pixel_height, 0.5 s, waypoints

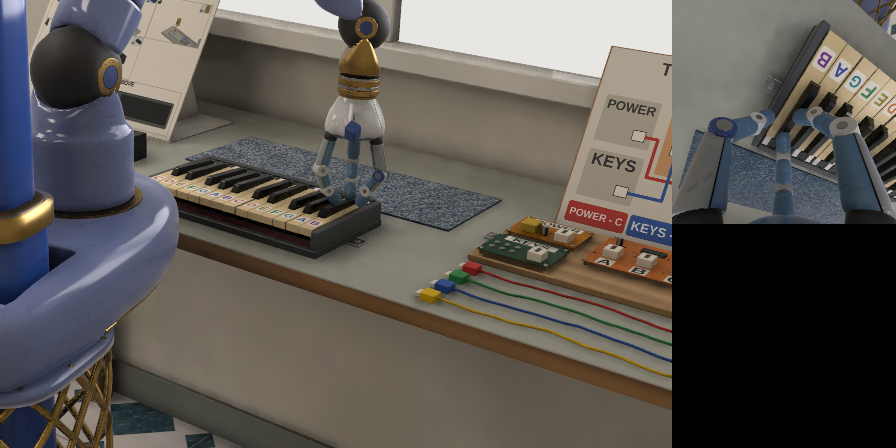R 48 546 1570, -3 100 -6, -83 1 56, 25, tips 0 -21 147, 18 10 146, -17 9 146. Base. Camera 611, 2 35 94, 100 -5 0

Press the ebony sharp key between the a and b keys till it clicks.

R341170101501500499538t500483500i515510501m483511501 B500500500
